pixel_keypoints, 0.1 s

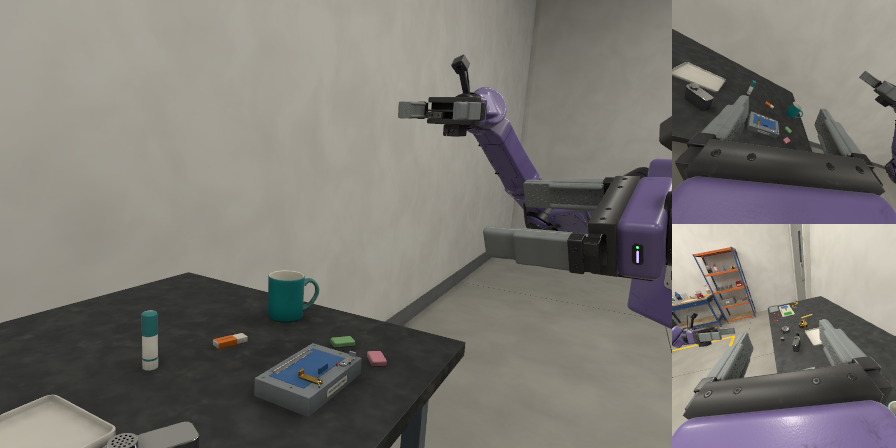R 160 -192 815, -64 17 -75, -76 -16 62, 94. L 179 -7 470, -76 -8 65, 61 -46 65, 94. Camera 391, 5 -98 -17

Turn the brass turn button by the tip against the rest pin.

R624330500613331516574329485
